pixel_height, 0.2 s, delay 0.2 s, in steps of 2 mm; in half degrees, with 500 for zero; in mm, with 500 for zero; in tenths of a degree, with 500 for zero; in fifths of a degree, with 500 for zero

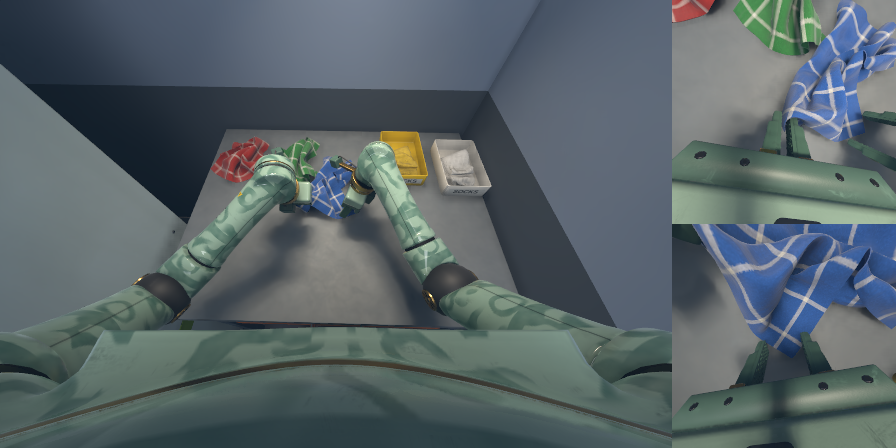R 32 553 377, -27 96 9, 33 0 94, 46. L -113 515 370, 1 91 42, 100 0 -2, 9. Base. Head 0 60. Camera 1384, 0 87 50, 100 0 0

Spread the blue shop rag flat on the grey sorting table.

R345209408501500501500 L295200434500500500496 B500500500
